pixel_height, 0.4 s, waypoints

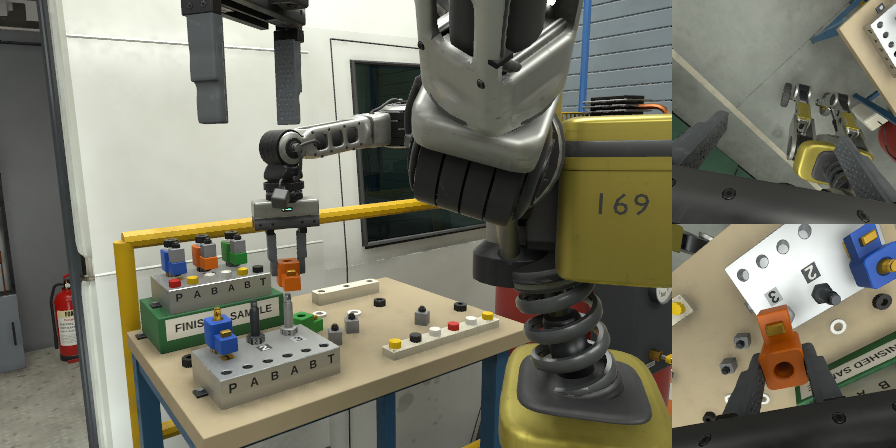R -91 230 900, 1 100 0, -97 1 -25, 37. L -66 -21 442, 0 100 0, 37 0 93, 110. Base. Camera 391, 0 17 99, 100 2 0

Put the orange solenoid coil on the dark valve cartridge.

R252274163500463500463 L254109412500500500500
